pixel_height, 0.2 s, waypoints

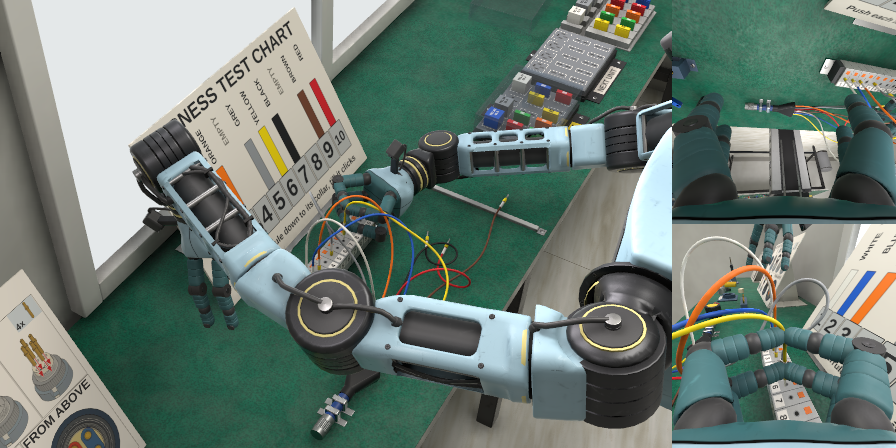R 22 1017 1043, -74 1 -67, -67 -3 74, 0, tips 19 -6 110, 19 7 110, -19 5 108, -19 -4 109. L -115 948 857, 33 94 -4, 33 -8 94, 112, tips 19 66 131, 19 -66 131, -19 -66 131, -19 66 131. Base. Camera 1121, 1 70 71, 100 -1 0

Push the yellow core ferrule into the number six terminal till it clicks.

R334225099497501499500t500507495i500490492m500492494r500508493 L238279172 B500500500
